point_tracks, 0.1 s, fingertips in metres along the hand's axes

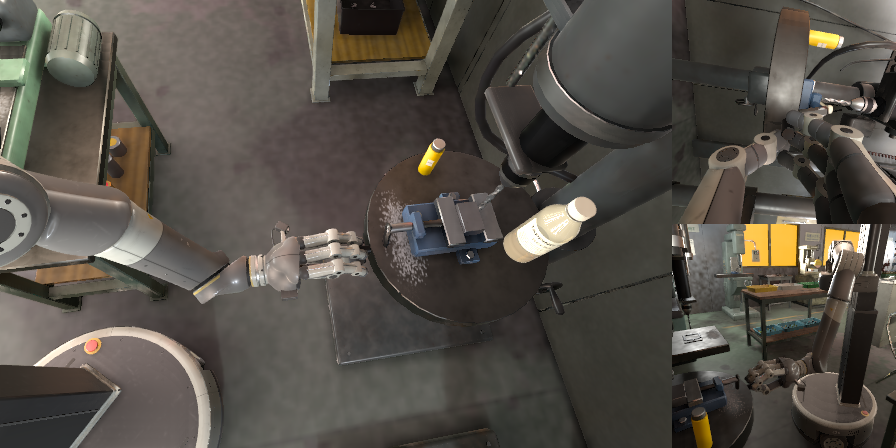R 38 69 718, 99 -11 13, 6 -48 -88, 1, tips 0 -9 175, 30 11 179, 0 15 179, -30 2 175. Camera 1465, 8 -39 -92
0: (293.8, 265.0, 0.702)
1: (353.5, 259.4, 0.727)
2: (354.6, 255.4, 0.709)
3 thumb: (0.000, -0.009, 0.175)
4 index: (0.030, 0.011, 0.179)
5 middle: (0.000, 0.015, 0.179)
6 ring: (-0.030, 0.002, 0.175)

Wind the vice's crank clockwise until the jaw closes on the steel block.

0: (291.8, 263.1, 0.704)
1: (351.2, 258.1, 0.732)
2: (352.6, 252.7, 0.709)
3 thumb: (0.000, -0.013, 0.174)
4 index: (0.030, 0.014, 0.178)
5 middle: (0.000, 0.018, 0.178)
6 ring: (-0.030, 0.007, 0.175)
